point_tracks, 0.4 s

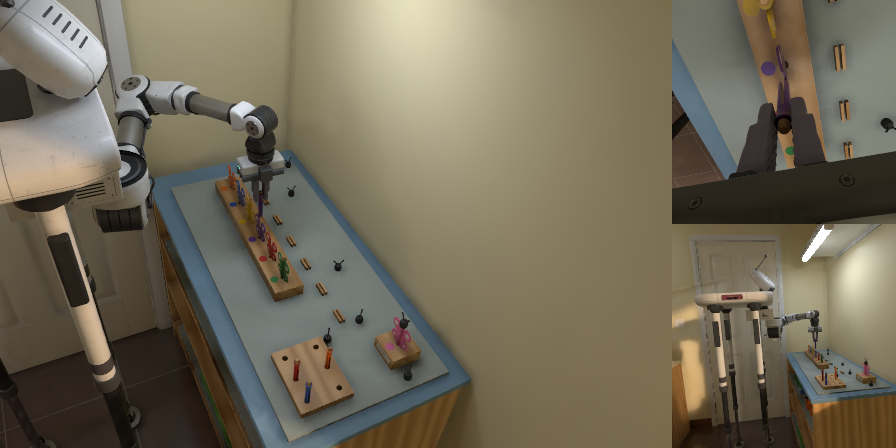R -199 -75 1465, -9 75 66, 89 -24 39, 13. Base. Camera 1117, 9 -75 -66
0: (259.6, 157.1, 1.386)
1: (253.5, 196.1, 1.459)
2: (265.4, 193.4, 1.472)
base: (0.000, 0.000, 0.000)

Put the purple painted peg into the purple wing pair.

0: (259.9, 163.6, 1.400)
1: (256.3, 201.4, 1.475)
2: (263.4, 199.7, 1.483)
